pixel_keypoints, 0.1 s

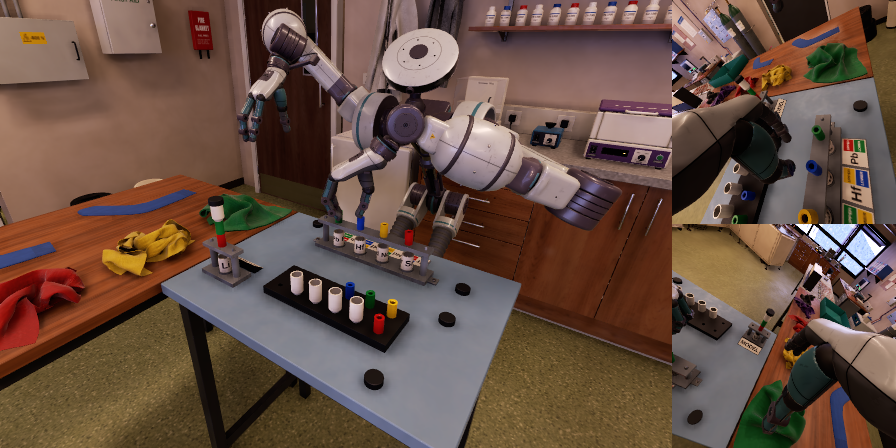R -190 -265 1027, -1 90 44, -59 35 -73, 119, tips 21 -14 152, 30 130 154, 6 130 155. L 32 -33 908, -1 89 45, 100 1 1, 32, tips 21 -32 153, 34 -84 155, 9 -84 155. Camera 1374, 1 -90 -45

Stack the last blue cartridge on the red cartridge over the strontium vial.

R430293500450354500414366500 L513431457521502457502501462t500500500i500500500m500500500
